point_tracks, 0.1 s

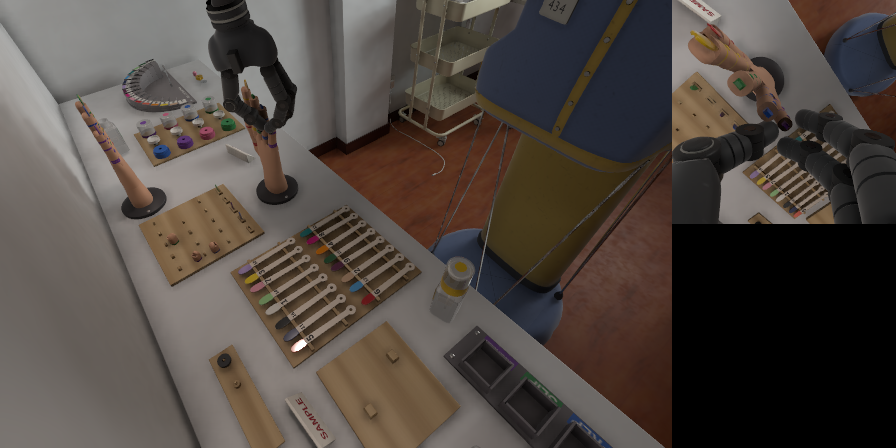R -131 -199 669, 16 62 77, 98 -4 -17, 7, tips 0 -17 175, 15 21 179, -15 4 174. Base. Camera 1365, -5 -66 -75
0: (244.9, 58.7, 0.577)
1: (260.8, 120.5, 0.671)
2: (274.0, 119.2, 0.666)
3: (0.000, -0.017, 0.175)
4: (0.015, 0.021, 0.179)
5: (-0.015, 0.004, 0.174)
base: (0.000, 0.000, 0.000)

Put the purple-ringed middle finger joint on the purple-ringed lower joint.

0: (240.2, 44.2, 0.558)
1: (254.7, 110.1, 0.654)
2: (273.7, 108.6, 0.646)
3: (0.000, -0.022, 0.176)
4: (0.015, 0.020, 0.178)
5: (-0.015, 0.018, 0.177)
